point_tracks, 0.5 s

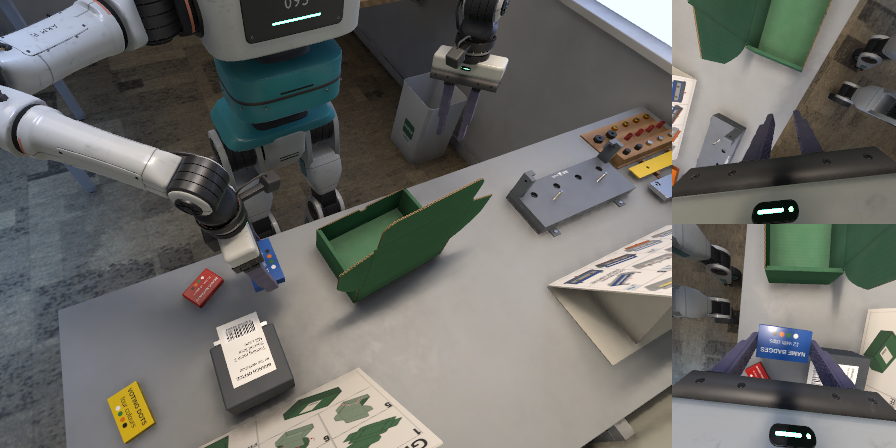R -141 73 689, 13 47 87, 41 78 -48, 92. L 254 -206 799, 2 65 76, -88 -35 32, 35. Base. Camera 749, 6 -55 -83
0: (237.7, 233.2, 0.584)
1: (251.9, 238.0, 0.716)
2: (270.3, 286.7, 0.662)
10: (464.0, 77.9, 0.707)
11: (438.2, 126.3, 0.808)
12: (462.9, 133.1, 0.790)
base: (0.000, 0.000, 0.000)

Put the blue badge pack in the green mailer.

0: (323.6, 210.8, 0.623)
1: (320.1, 220.9, 0.752)
2: (345.7, 259.5, 0.706)
10: (464.1, 77.8, 0.707)
11: (438.2, 126.2, 0.807)
12: (462.8, 133.0, 0.790)
